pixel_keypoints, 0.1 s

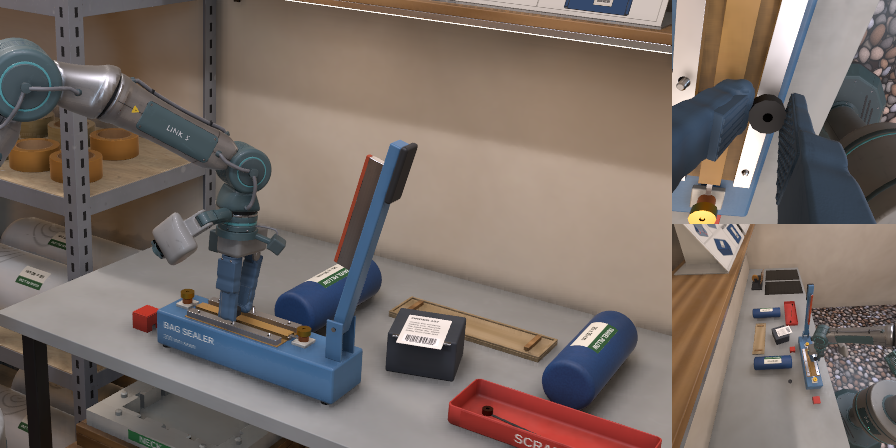R -178 147 1751, -11 96 24, -52 15 -84, 22. Base. Camera 854, 4 -94 -34

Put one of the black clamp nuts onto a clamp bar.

R400536502397635497390639508 B500500500
